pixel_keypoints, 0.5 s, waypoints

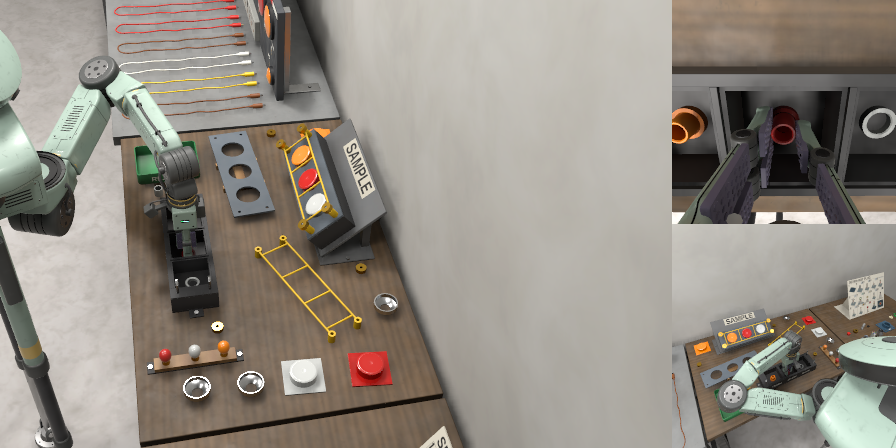R -347 52 1909, -6 72 69, 22 69 -69, 20. Base. Camera 1423, 6 -72 -70

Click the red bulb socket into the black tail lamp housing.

R349483506351532504352546507 B500500500
